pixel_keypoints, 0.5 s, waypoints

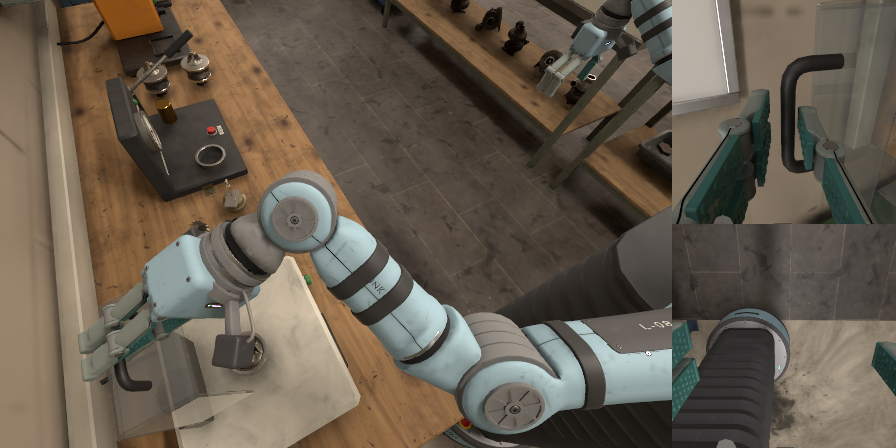R 574 -351 808, -3 51 86, 89 -38 26, 120. L -215 120 311, -80 58 17, 39 28 88, 20. Camera 1620, 3 -51 -86

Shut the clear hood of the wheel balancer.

R758221500 L372582500292681473272683530
